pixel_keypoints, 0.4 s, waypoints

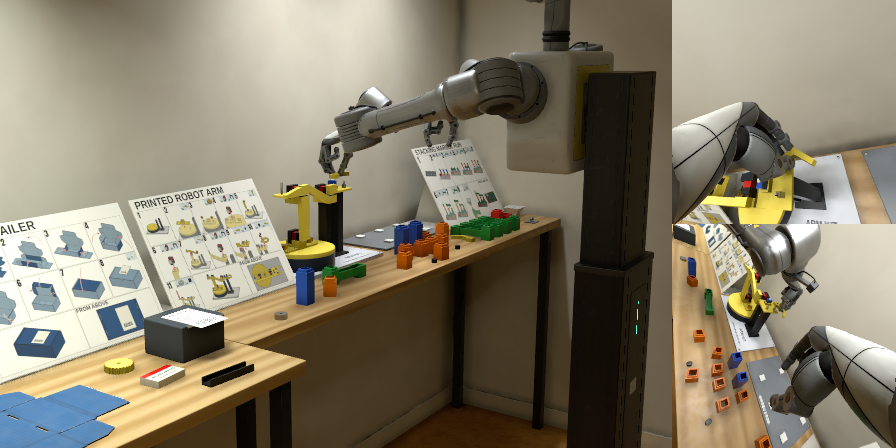R 312 -246 2669, 0 98 19, -100 2 -9, 26, tips 14 21 134, 17 80 135, 7 47 80, -11 44 71. L 2 -154 2592, -2 98 21, 97 7 -23, 6, tips 17 -41 134, 25 -63 135, 6 -62 135, -11 -47 60. Base. Camera 604, 0 -98 -20

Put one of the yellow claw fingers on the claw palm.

R602318500608377500595377500t500499500i500500500m500501500r500501500 L501359499502421500496420499t498472487i497516493m500515492r500501500 B500500500
